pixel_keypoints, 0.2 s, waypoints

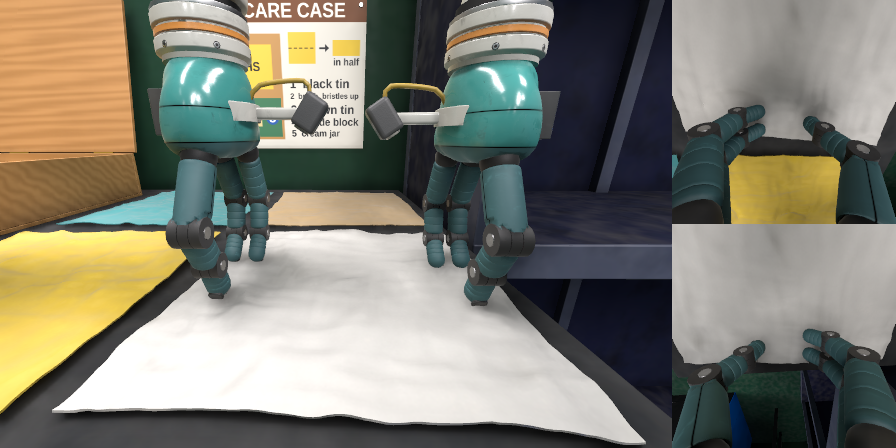R 105 35 229, 0 96 29, 3 -29 96, 41, tips 0 -30 145, 12 29 146, -12 29 146. L -89 30 234, 0 95 30, -3 30 -95, 42, tips 0 30 146, 12 -29 146, -12 -29 146. Base. Head 0 17. Camera 120, 0 -96 -29

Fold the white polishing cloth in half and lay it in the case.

R646339500643597489610544508t500500500i500500500m500500500 L378333504380585494410534511t500500499i500500500m500500500 B500500500 E501499
